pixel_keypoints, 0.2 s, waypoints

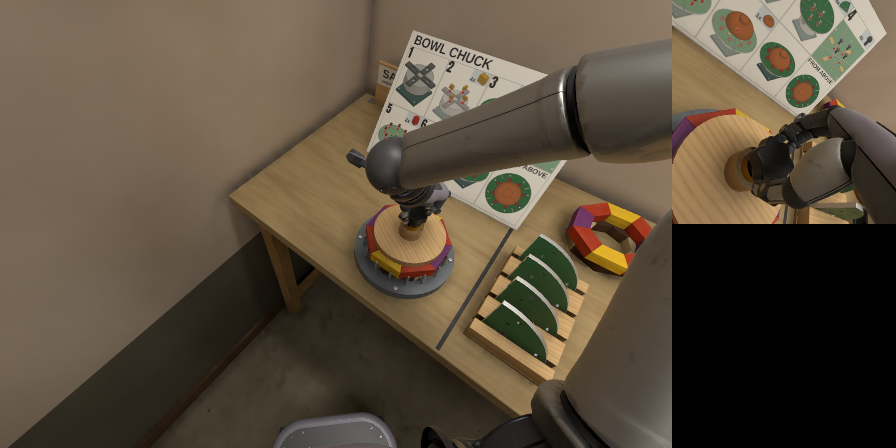R 146 -19 575, -1 58 81, 85 -42 31, 36, tips 12 13 105, 20 62 105, 5 62 105, -8 36 47. Base. Head -6 54. Camera 1451, 0 -58 -81

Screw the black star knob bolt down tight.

R595409502567478522590485481t505515498i499491499m501495498r500500500 B500500500 E500500
